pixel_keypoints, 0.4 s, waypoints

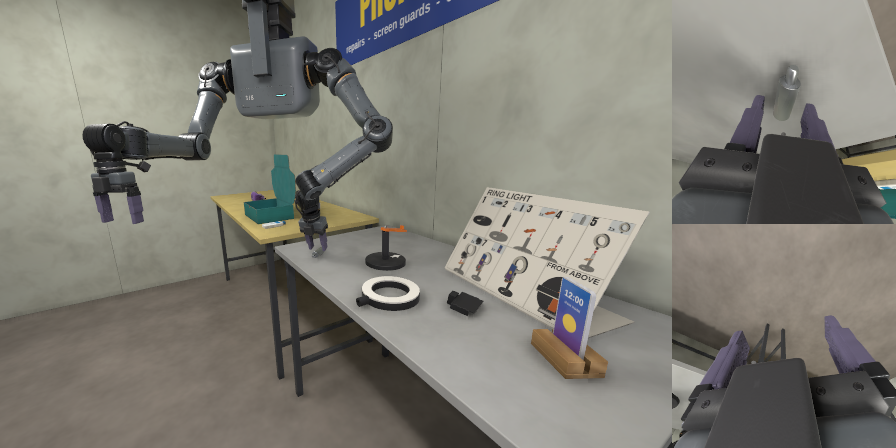R -580 -16 826, 3 97 25, -97 -4 25, 94. L -70 85 1176, 15 85 50, -92 -6 38, 47. Base. Camera 417, -3 -97 -25

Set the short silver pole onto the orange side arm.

R277423500 L475500505475538503488540507 B500500500
